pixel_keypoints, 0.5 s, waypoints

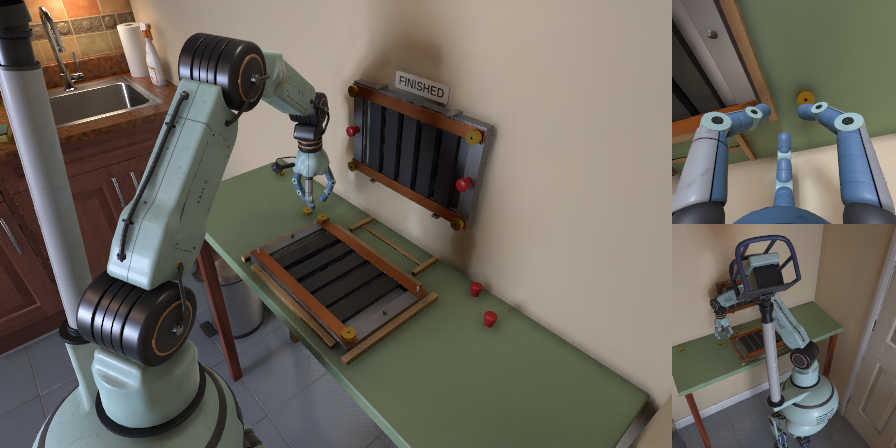R -60 -65 1116, 1 80 60, 11 -59 80, 36, tips 0 -26 146, 23 14 146, -23 14 146. Base. Camera 677, -2 -80 -59

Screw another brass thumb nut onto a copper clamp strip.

R470397512478463518468451506t500501500i500500500m501501500 B501500500
